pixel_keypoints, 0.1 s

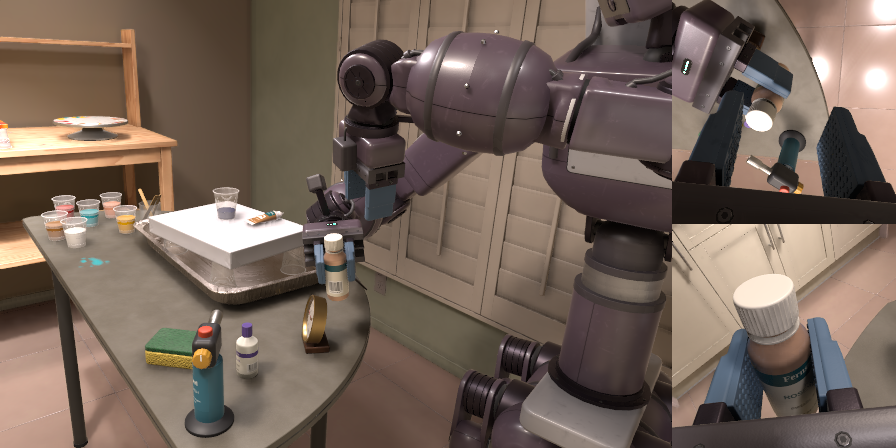R 0 65 765, 5 46 -88, -100 9 -1, 32. L 45 -35 718, 0 85 53, 40 49 -77, 52. Camera 1222, 5 -95 -31

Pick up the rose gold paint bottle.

R501517494527566493496569485 L531344529536484506520458509
